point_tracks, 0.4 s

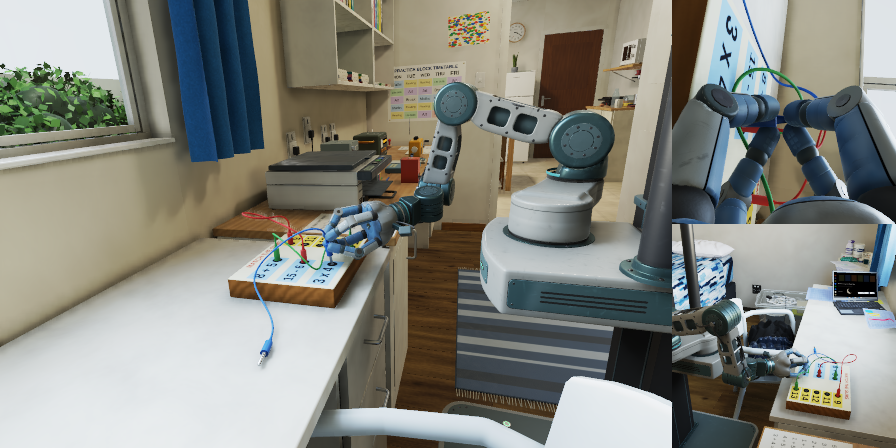R -11 33 854, -90 31 -30, -41 -83 38, 12, tips 0 -19 157, 13 0 154, 0 12 154, -19 0 157. Base. Camera 1140, -5 -95 -30
0: (377.0, 221.0, 0.890)
1: (332.9, 243.9, 0.848)
2: (327.0, 231.8, 0.859)
3: (0.000, -0.019, 0.157)
4: (0.013, 0.000, 0.154)
5: (0.000, 0.012, 0.154)
6: (-0.019, 0.000, 0.157)
base: (0.000, 0.000, 0.000)

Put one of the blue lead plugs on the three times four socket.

0: (376.6, 221.6, 0.889)
1: (334.8, 249.4, 0.842)
2: (324.4, 227.9, 0.864)
3: (0.000, -0.028, 0.158)
4: (0.028, 0.000, 0.158)
5: (0.000, 0.028, 0.158)
6: (-0.028, 0.000, 0.158)
